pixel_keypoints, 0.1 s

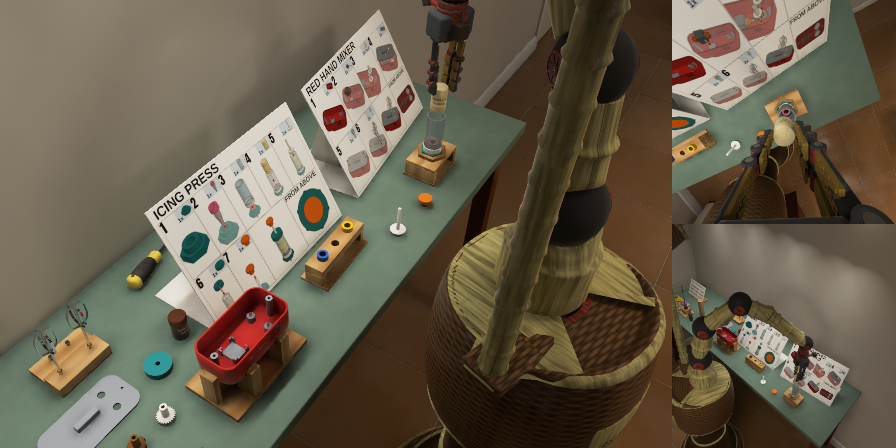R 239 -320 1512, -1 71 70, 85 -37 39, 35. Base. Camera 1960, 1 -71 -71

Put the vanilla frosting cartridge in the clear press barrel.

R611220509596295510613285507 B500500500
